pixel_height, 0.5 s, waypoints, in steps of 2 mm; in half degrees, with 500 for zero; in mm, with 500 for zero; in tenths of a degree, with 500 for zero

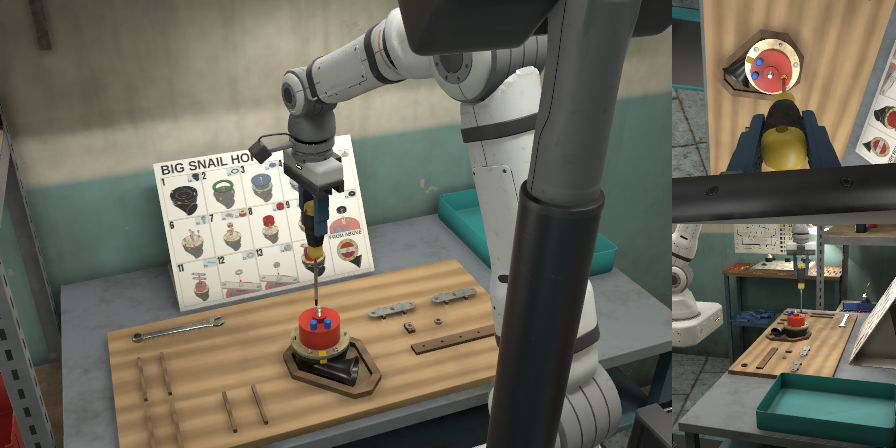R -43 560 986, 0 100 -1, -54 0 84, 31. Base. Camera 1704, -1 50 87, 100 1 0

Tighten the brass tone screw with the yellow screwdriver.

R313222572499360500490
